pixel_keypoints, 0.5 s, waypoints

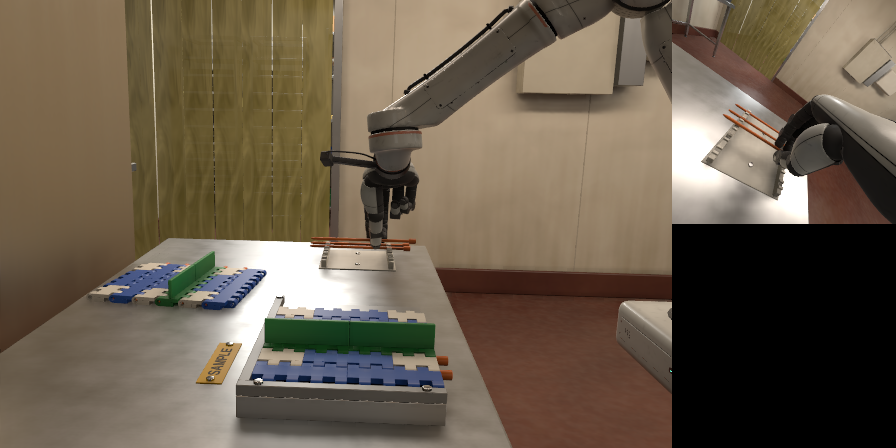R 80 25 1247, -1 91 42, 5 -42 91, 3, tips 21 55 176, 30 79 175, 8 79 176, -14 57 94, -30 56 85. Base. Camera 315, 2 -98 -19

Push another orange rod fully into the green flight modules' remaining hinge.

R587426338583527344581521342t501504499i501499500m500499499r500500500l500500500 B500500500
